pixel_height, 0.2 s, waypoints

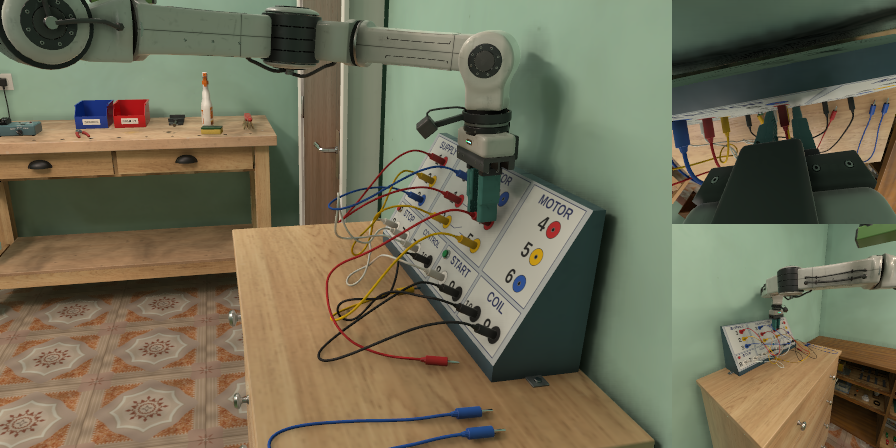R 225 273 843, 5 100 1, 20 0 -98, 24. Base. Camera 451, 0 33 94, 100 -1 0

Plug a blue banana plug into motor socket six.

R481192206500500499500
